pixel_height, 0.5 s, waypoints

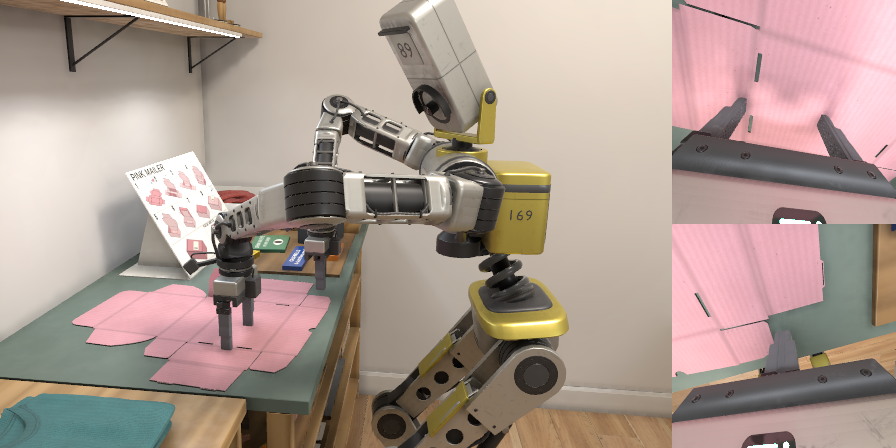R -32 474 1284, 0 100 0, 24 0 97, 0. L -186 484 1047, 0 100 0, 22 0 98, 100. Base. Camera 499, 0 25 97, 100 -1 0

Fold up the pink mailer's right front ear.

R318290013500500500501 L237334006499500500501 B500500500
